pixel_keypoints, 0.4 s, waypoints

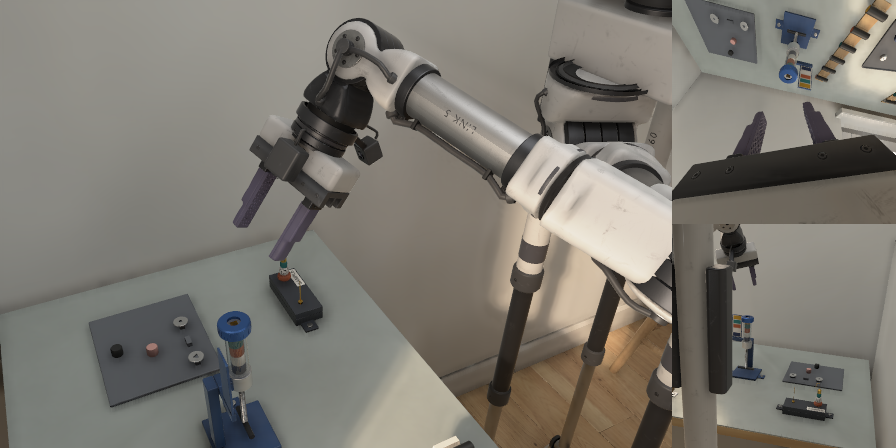R -83 10 714, -51 81 29, 70 59 -40, 52. Base. Camera 724, 0 -84 -55

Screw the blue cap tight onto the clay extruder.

R489371505411476497454533500 B500500500
